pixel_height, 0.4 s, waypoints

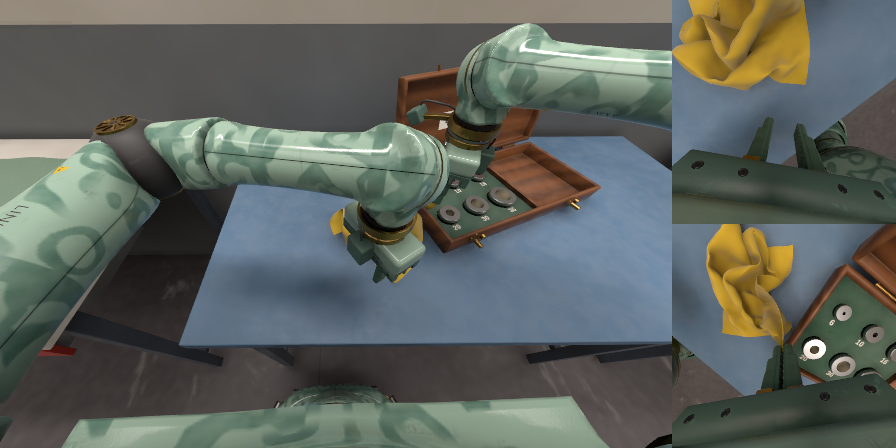R 197 314 307, -1 100 -1, 40 1 91, 2. L 61 349 174, 1 100 1, 55 1 -84, 30. Base. Camera 444, 0 80 60, 100 0 0

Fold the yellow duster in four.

R436195130500500500498 L384270083498509501500 B500500500
